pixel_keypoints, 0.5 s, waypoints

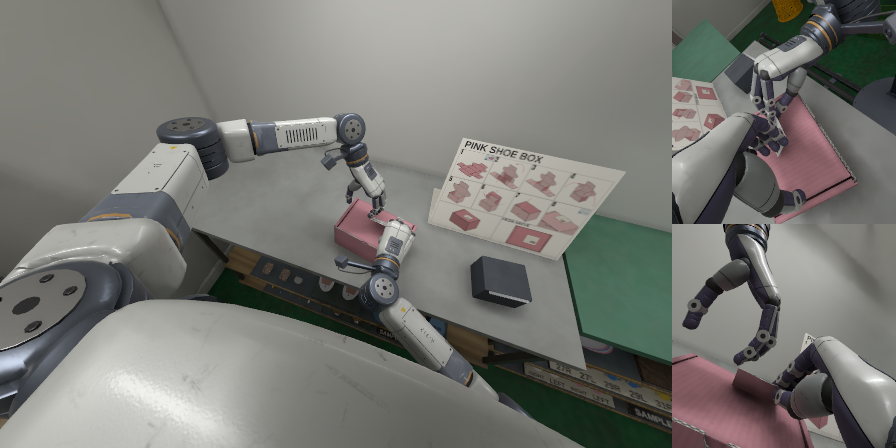R 157 9 646, 21 -22 95, 37 -89 -28, 0, tips 15 40 124, 21 50 126, 5 50 125, -13 47 122, -27 49 109. L 72 -51 662, -16 56 81, -83 -52 19, 60, tips 15 -10 124, 21 -84 125, 4 -84 125, -12 -85 121, -27 -87 109. Base. Head 21 56. Camera 1534, 0 -56 -83

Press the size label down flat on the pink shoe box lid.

R556517512549516515553503518t500519493i499489496m499494497l500500500 L542448523514474519539499526t500500500i500500500m500500500r500500500l500500501 B500500500
